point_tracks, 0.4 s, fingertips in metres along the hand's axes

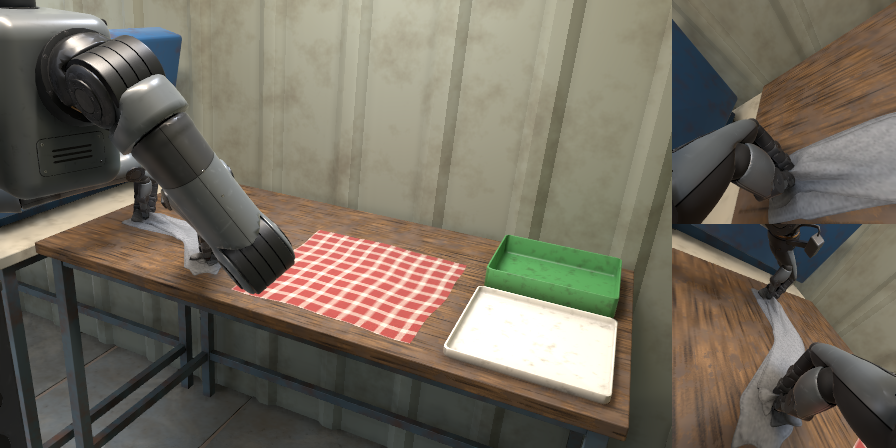R -284 60 1318, -5 93 36, -20 -36 91, 0, tips 15 38 125, 24 52 125, 6 52 125, -13 48 121. L -475 -30 1513, -6 93 35, -8 35 -94, 0, tips 16 -38 123, 24 -52 125, 6 -50 125, -13 -48 121. Base. Camera 587, 6 -93 -37
0: (204.0, 198.7, 1.274)
1: (205.4, 252.4, 1.308)
2: (205.4, 248.7, 1.327)
3 thumb: (0.015, 0.038, 0.125)
4 index: (0.024, 0.052, 0.125)
5 middle: (0.006, 0.052, 0.125)
6 ring: (-0.013, 0.048, 0.121)
10: (144.2, 165.1, 1.471)
11: (144.9, 212.5, 1.504)
12: (147.9, 209.9, 1.523)
13 thumb: (0.016, -0.038, 0.123)
14 index: (0.024, -0.052, 0.125)
15 middle: (0.006, -0.050, 0.125)
16 ring: (-0.013, -0.048, 0.121)
base: (0.000, 0.000, 0.000)

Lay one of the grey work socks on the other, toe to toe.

0: (203.9, 201.7, 1.269)
1: (205.3, 259.5, 1.284)
2: (205.2, 247.8, 1.340)
3 thumb: (0.017, 0.015, 0.123)
4 index: (0.026, 0.076, 0.126)
5 middle: (0.006, 0.074, 0.125)
6 ring: (-0.015, 0.073, 0.122)
10: (143.6, 166.1, 1.472)
11: (141.3, 216.3, 1.486)
12: (150.4, 208.3, 1.543)
13 thumb: (0.016, -0.015, 0.124)
14 index: (0.026, -0.076, 0.126)
15 middle: (0.006, -0.072, 0.124)
16 ring: (-0.015, -0.074, 0.121)
